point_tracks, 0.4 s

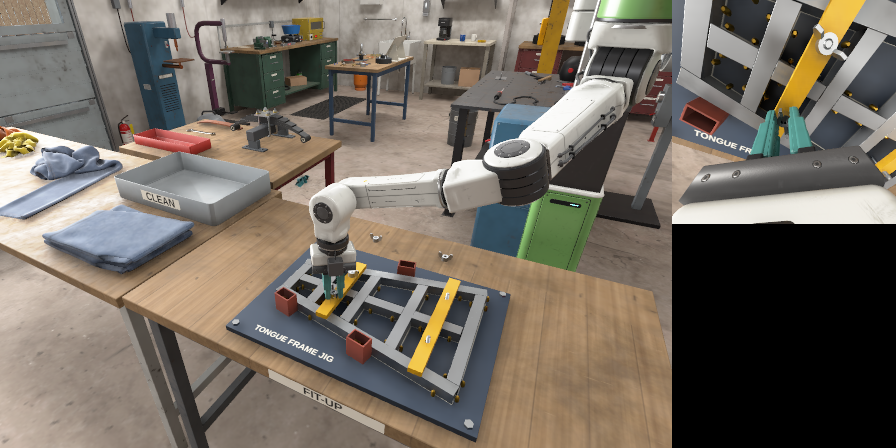R -6 157 903, 1 87 50, 99 -9 13, 18. Base. Camera 658, -1 -87 -50
0: (331.8, 247.3, 0.842)
1: (324.5, 291.2, 0.900)
2: (340.7, 289.4, 0.905)
base: (0.000, 0.000, 0.000)

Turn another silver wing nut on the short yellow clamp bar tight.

0: (331.7, 247.8, 0.843)
1: (319.3, 292.2, 0.899)
2: (345.6, 289.3, 0.907)
